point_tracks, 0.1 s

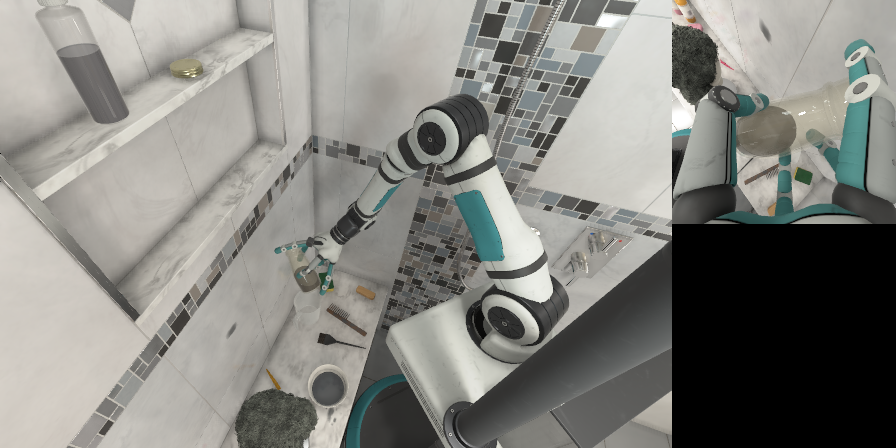R -100 135 1019, -69 64 34, 13 -35 93, 66, tips 0 -42 146, 96 -31 141, 22 32 145, -25 36 146, -89 -29 145. Camera 1400, 3 -68 -74
0: (329.1, 242.7, 0.977)
1: (299.4, 273.7, 0.979)
2: (305.7, 260.3, 1.059)
3: (0.000, -0.042, 0.146)
4: (0.096, -0.031, 0.141)
5: (0.022, 0.032, 0.145)
6: (-0.025, 0.036, 0.146)
7: (-0.089, -0.029, 0.145)

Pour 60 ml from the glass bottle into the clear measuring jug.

0: (330.1, 251.8, 1.018)
1: (302.5, 280.1, 1.029)
2: (308.8, 269.6, 1.096)
3: (-0.001, -0.015, 0.135)
4: (0.090, -0.029, 0.145)
5: (0.018, 0.014, 0.139)
6: (-0.010, 0.012, 0.136)
